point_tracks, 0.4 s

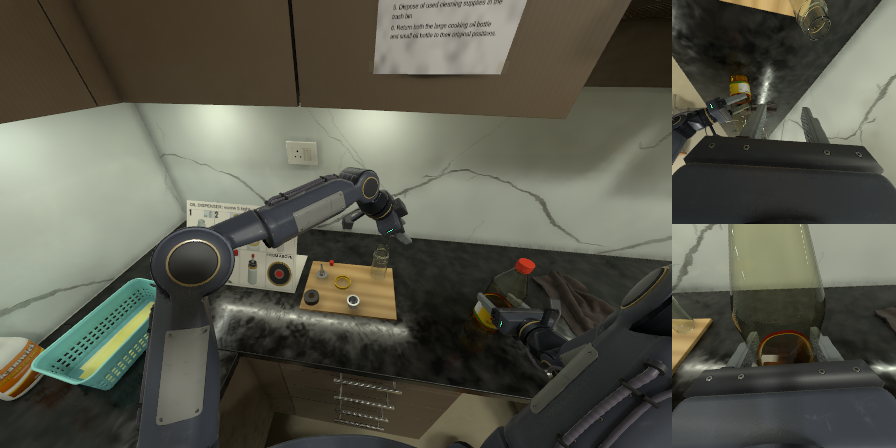R 465 216 650, 3 -29 96, 100 1 -3, 74. L 183 19 608, 62 45 65, -8 -78 62, 50. Base. Camera 679, 0 -80 -59
0: (528.3, 327.6, 0.535)
1: (478.9, 297.0, 0.651)
2: (511.8, 297.7, 0.649)
10: (381.0, 208.3, 0.530)
11: (399.1, 219.9, 0.629)
12: (406.0, 240.6, 0.586)
base: (0.000, 0.000, 0.000)

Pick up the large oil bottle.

0: (529.0, 326.5, 0.533)
1: (479.8, 296.1, 0.650)
2: (511.9, 296.8, 0.647)
